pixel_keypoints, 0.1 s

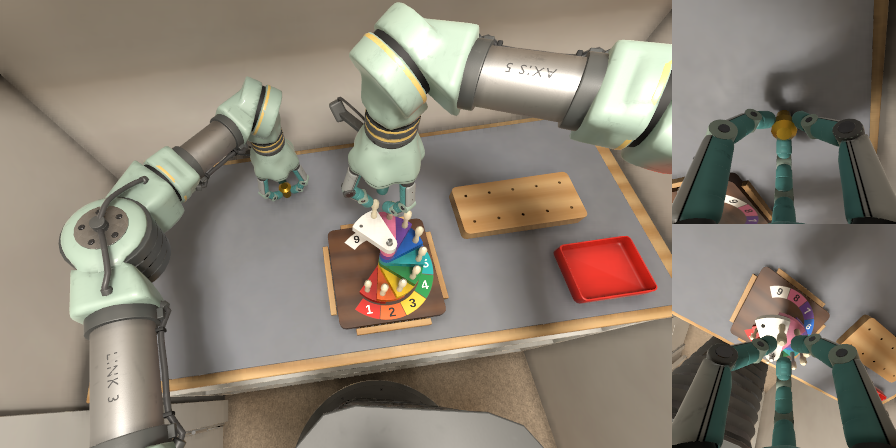R 66 -40 528, 3 45 89, 98 -20 7, 18, tips 0 -17 147, 15 9 147, -15 8 146. L -113 -80 760, 5 43 90, -35 -84 42, 22, tips 0 19 146, 16 -10 146, -17 -10 146. Base. Camera 683, -5 -43 -90

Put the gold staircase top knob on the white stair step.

R600381488569462491595453491t500500499i500500500m500500500 L436394500446436496450451504t500488495i485509492m515508493 B500500500
